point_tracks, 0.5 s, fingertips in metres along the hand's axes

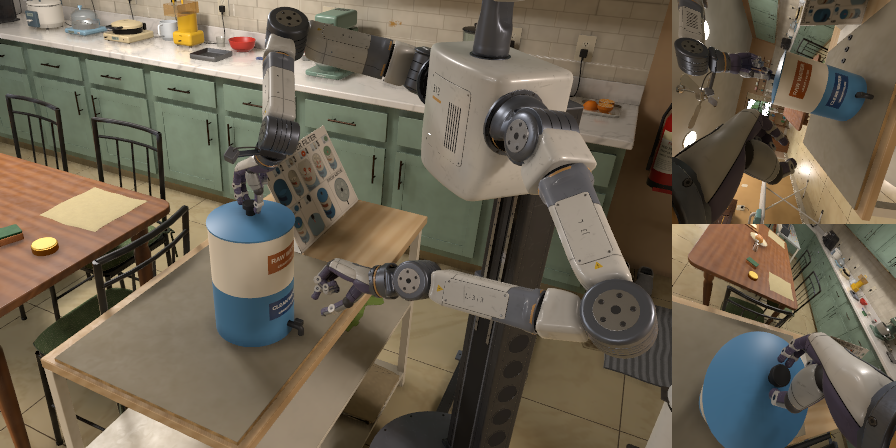R -197 -48 1342, -3 87 49, -61 -40 68, 43, tips 15 18 124, 24 76 126, 6 75 125, -10 41 65, -21 39 59. L -27 153 1148, -69 65 31, 44 72 -54, 13, tips 15 -28 124, 15 -67 126, 6 -44 74, -10 -40 66, -22 -39 59. Base. Camera 1776, 3 -87 -49
0: (247.1, 153.5, 1.284)
1: (256.5, 207.4, 1.321)
2: (242.5, 197.0, 1.364)
3 thumb: (0.015, 0.018, 0.124)
4 index: (0.024, 0.076, 0.126)
5 middle: (0.006, 0.075, 0.125)
6 ring: (-0.010, 0.041, 0.065)
7 little: (-0.021, 0.039, 0.059)
10: (364.1, 262.4, 1.110)
11: (324.7, 307.7, 1.139)
12: (317.6, 294.6, 1.157)
13 thumb: (0.015, -0.028, 0.124)
14 index: (0.015, -0.067, 0.126)
15 middle: (0.006, -0.044, 0.074)
16 ring: (-0.010, -0.040, 0.066)
17 little: (-0.022, -0.039, 0.059)
base: (0.000, 0.000, 0.000)

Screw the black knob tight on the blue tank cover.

0: (247.3, 153.5, 1.284)
1: (261.9, 204.7, 1.333)
2: (237.6, 199.4, 1.353)
6 ring: (-0.010, 0.040, 0.066)
10: (363.9, 262.4, 1.110)
11: (324.5, 307.8, 1.139)
12: (317.5, 294.6, 1.157)
14 index: (0.015, -0.067, 0.125)
15 middle: (0.006, -0.044, 0.073)
17 little: (-0.021, -0.039, 0.059)
